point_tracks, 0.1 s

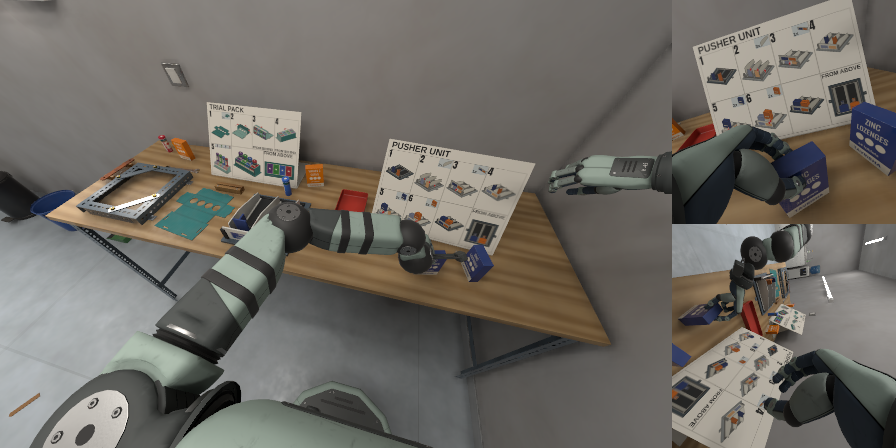R 466 -72 457, 13 12 98, -91 -37 16, 17, tips 12 24 104, 20 55 105, 5 54 105, -8 34 55. L 273 91 648, 53 56 64, 0 75 -66, 23, tips 13 -21 104, 20 -56 106, 5 -57 105, -8 -34 53. Base. Camera 637, 0 -66 -75
0: (632.6, 166.0, 0.339)
1: (573.1, 190.9, 0.454)
2: (553.4, 184.6, 0.460)
3: (0.012, 0.024, 0.104)
4: (0.020, 0.055, 0.105)
5: (0.005, 0.054, 0.105)
6: (-0.008, 0.034, 0.055)
10: (417.1, 232.6, 0.572)
11: (431.6, 261.0, 0.634)
12: (427.5, 248.4, 0.662)
13: (0.013, -0.021, 0.104)
14: (0.020, -0.056, 0.106)
15: (0.005, -0.057, 0.105)
16: (-0.008, -0.034, 0.053)
base: (0.000, 0.000, 0.000)

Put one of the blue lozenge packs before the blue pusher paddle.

0: (632.7, 166.0, 0.339)
1: (573.2, 190.9, 0.454)
2: (553.5, 184.6, 0.460)
10: (417.0, 232.3, 0.571)
11: (430.9, 258.6, 0.638)
12: (428.1, 250.3, 0.656)
13: (0.015, -0.037, 0.100)
14: (0.019, -0.047, 0.103)
15: (0.005, -0.049, 0.103)
16: (-0.008, -0.034, 0.051)
